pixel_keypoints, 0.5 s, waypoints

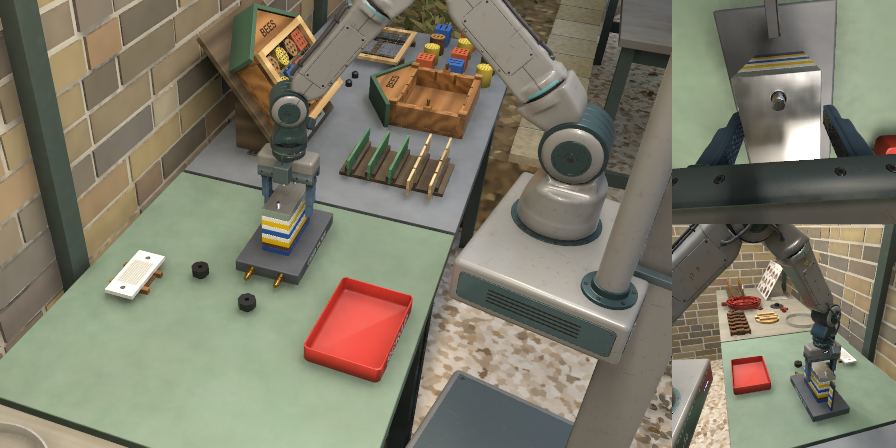R -94 -37 1460, -4 81 59, 95 21 -23, 75. Base. Camera 944, 5 -80 -60

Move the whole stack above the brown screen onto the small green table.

R452413512430482512475496512 B500500500
